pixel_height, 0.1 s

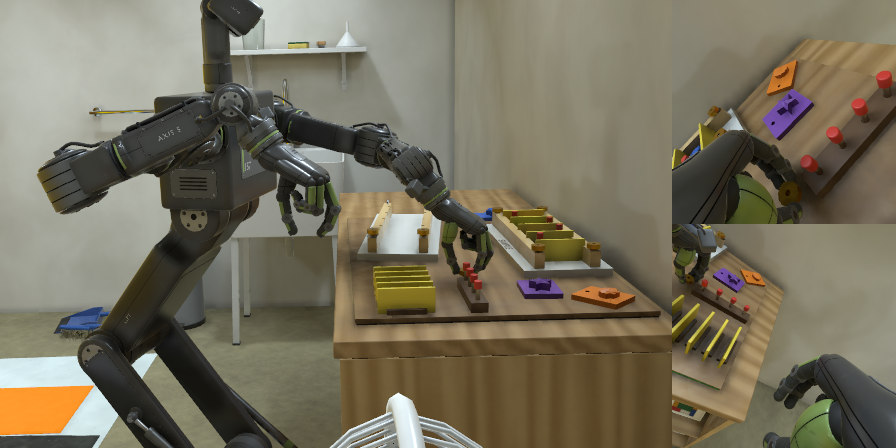R -52 260 1206, 0 100 0, 98 0 -20, 32, tips 15 23 125, 24 70 125, 6 71 126, -10 40 66, -22 39 59. L 241 403 1453, 0 100 0, -97 0 25, 19, tips 15 -29 124, 24 -63 126, 7 -64 125, -9 -40 63, -21 -39 57. Base. Camera 445, -1 21 98, 100 3 0

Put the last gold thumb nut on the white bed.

R306226185t500499500i500500500m500500500r500500500l500500500 L465262053500500500485t501492498i499505498m500505498r500500498l501499497
